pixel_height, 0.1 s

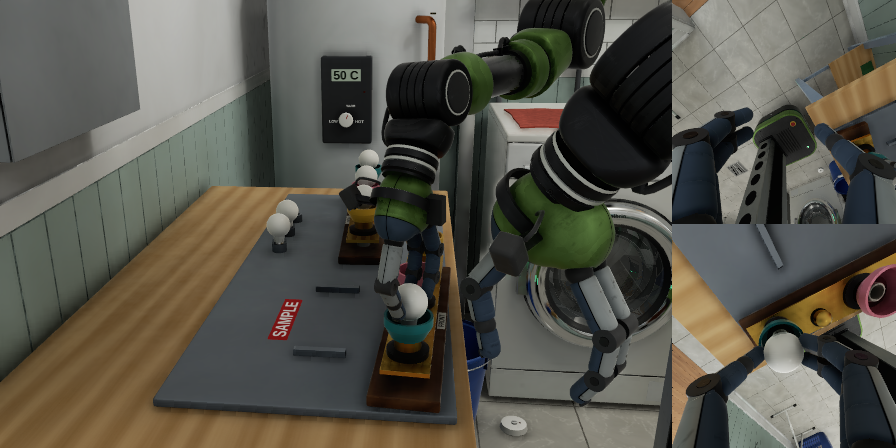R 80 341 718, 6 99 9, 51 -11 85, 36, tips 0 -28 145, 12 24 146, -12 25 146. L 156 280 470, 0 100 0, -73 0 69, 67, tips 0 43 145, 12 -42 147, -12 -41 147. Base. Camera 470, 0 33 94, 100 1 0

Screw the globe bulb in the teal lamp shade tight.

R407296128500502501485t500509498i500495499m500495500 L536358190500500500501t500500500i500500500m500500500 B500500500
